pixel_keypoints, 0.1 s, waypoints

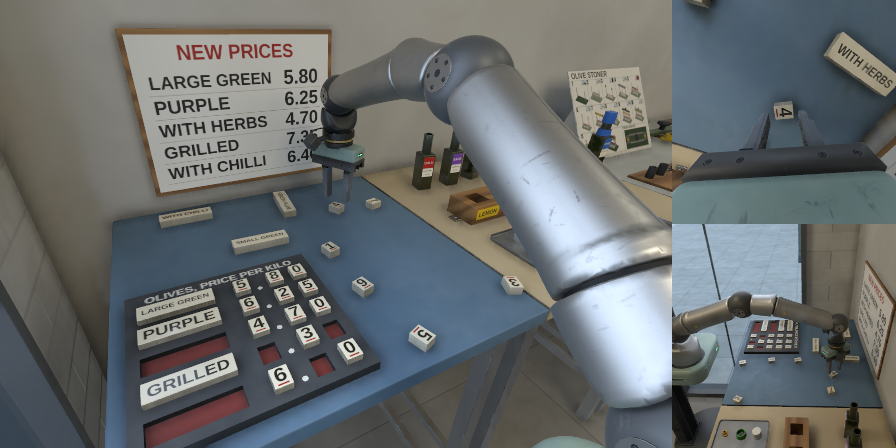R 2 -71 851, -2 87 50, -83 -29 47, 41. Base. Camera 413, 2 -86 -50

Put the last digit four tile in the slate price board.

R501386506 B500500500
